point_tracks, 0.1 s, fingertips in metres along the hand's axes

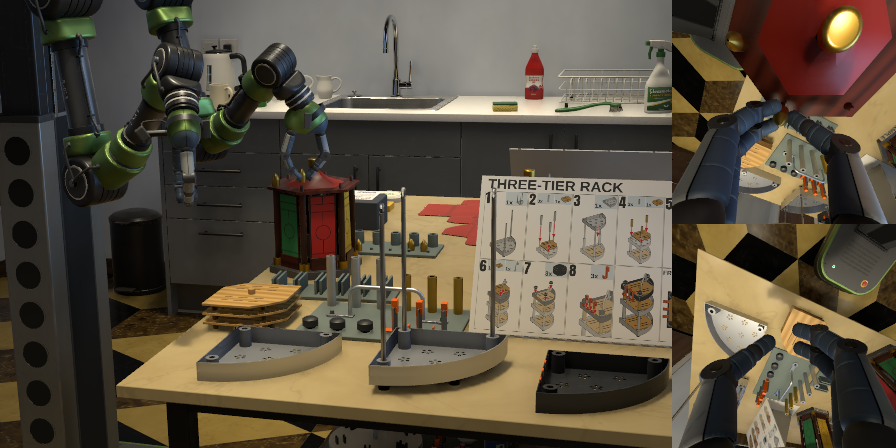R -265 -51 1919, 2 97 23, -22 -22 95, 19, tips 0 -18 145, 12 18 147, -12 17 146. L -68 -106 2283, -5 97 22, 99 2 13, 6, tips 0 11 145, 12 -11 146, -12 -12 146. Base. Camera 639, -2 -97 -22
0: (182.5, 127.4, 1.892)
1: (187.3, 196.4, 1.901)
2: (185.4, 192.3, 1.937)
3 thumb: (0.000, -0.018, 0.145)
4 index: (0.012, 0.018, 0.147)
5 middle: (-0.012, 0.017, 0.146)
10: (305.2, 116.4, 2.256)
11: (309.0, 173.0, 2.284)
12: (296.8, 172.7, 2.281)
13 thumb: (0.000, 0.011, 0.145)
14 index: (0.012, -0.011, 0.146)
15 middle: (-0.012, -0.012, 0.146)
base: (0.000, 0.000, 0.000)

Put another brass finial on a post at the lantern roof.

0: (182.6, 127.3, 1.892)
1: (187.3, 196.4, 1.901)
2: (185.4, 192.3, 1.937)
5 middle: (-0.012, 0.018, 0.146)
10: (304.7, 118.2, 2.256)
11: (307.0, 174.7, 2.284)
12: (297.6, 174.5, 2.281)
13 thumb: (0.000, 0.005, 0.142)
14 index: (0.012, -0.005, 0.143)
15 middle: (-0.012, -0.006, 0.143)
